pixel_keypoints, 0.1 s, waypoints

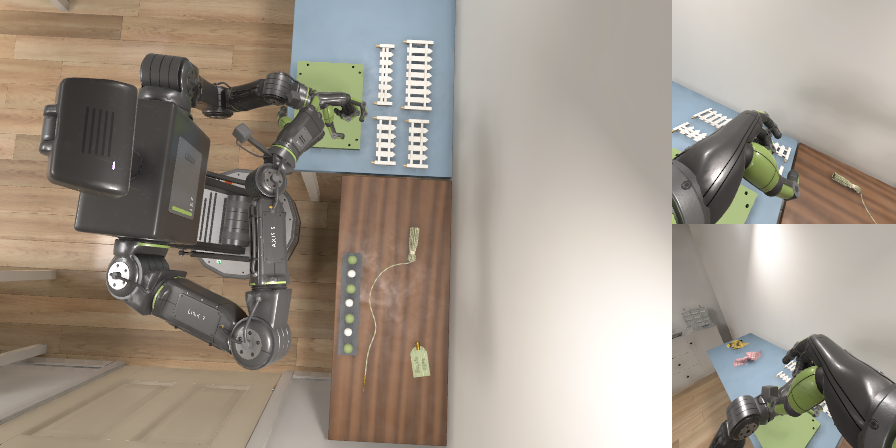R -82 -266 868, -16 -69 70, 88 -43 -22, 38, tips 15 10 125, 15 82 125, 6 43 74, -10 40 66, -21 39 60. L 47 -255 1063, 55 71 44, -81 58 7, 35, tips 16 -11 116, 16 -79 111, 6 -43 74, -10 -40 66, -21 -39 60. Base. Camera 1263, 0 -11 -99

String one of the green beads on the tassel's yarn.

R468360501455324498469311503t500512500i500484500m500500500r500500500l500500500 L511332497524390518535380520t500486491i501515497m500500500r500500500l500500500
